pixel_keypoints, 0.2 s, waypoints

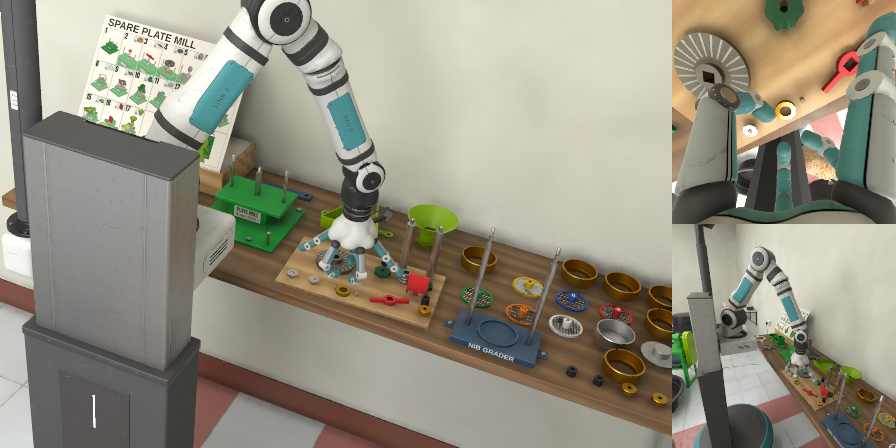R 22 106 1830, -13 84 53, -25 49 -84, 42, tips 0 -29 132, 110 -36 131, 17 24 132, -17 23 133, -110 -36 131. Base. Camera 1119, 13 -84 -53

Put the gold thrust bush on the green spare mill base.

R517504502512561503506587500t500499500i503499497m500500500r500500500l497499497
